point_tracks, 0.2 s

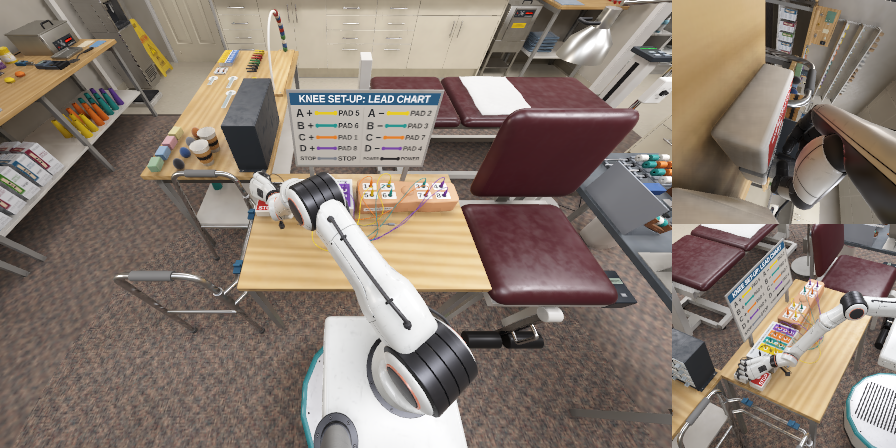R -298 -194 1119, 14 -51 85, -98 -19 5, 4, tips 25 48 154, 25 86 157, 9 62 96, -14 59 83, -31 57 75. Base. Head 0 54. Camera 858, 0 -58 -81
0: (260.5, 191.4, 1.016)
1: (273.4, 181.7, 1.118)
2: (268.4, 180.8, 1.119)
3: (0.025, 0.048, 0.154)
4: (0.025, 0.086, 0.157)
5: (0.009, 0.062, 0.096)
6: (-0.014, 0.059, 0.083)
7: (-0.031, 0.057, 0.075)
base: (0.000, 0.000, 0.000)
head: (0.001, 0.951)

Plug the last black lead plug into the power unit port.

0: (260.3, 191.0, 1.015)
1: (273.4, 181.4, 1.117)
2: (268.1, 180.4, 1.118)
5: (0.009, 0.062, 0.102)
6: (-0.014, 0.058, 0.089)
7: (-0.030, 0.056, 0.080)
